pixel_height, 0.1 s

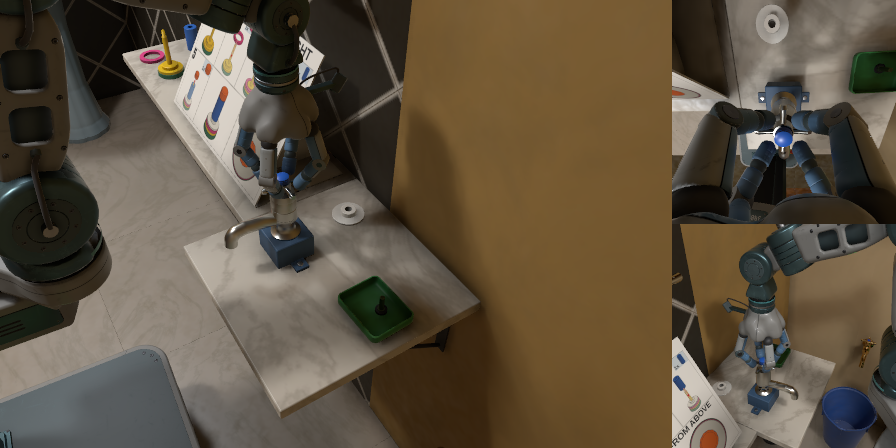R -75 546 670, 0 100 0, -24 0 -97, 35, tips 0 -27 157, 26 0 157, 0 28 157, -28 0 157. Camera 705, 1 69 72, 100 -1 0

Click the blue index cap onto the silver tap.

R282176159500500500537t500481501i519500501m500517501r483500501
